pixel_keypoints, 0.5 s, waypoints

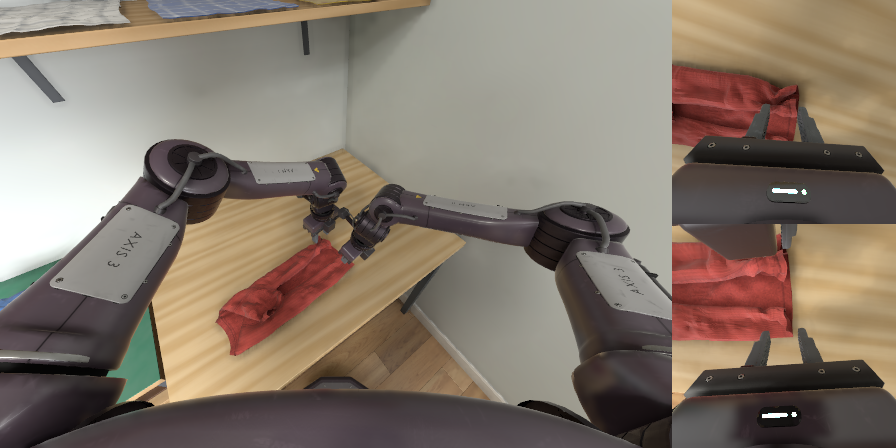R 44 98 712, -20 44 87, 70 -56 44, 40. L -52 37 760, -9 56 82, 70 -55 45, 40. Base. Head 0 50. Camera 1489, 0 -64 -77

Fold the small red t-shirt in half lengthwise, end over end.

R519521521502550519515534517 L487481526492506522478519525 B500500500
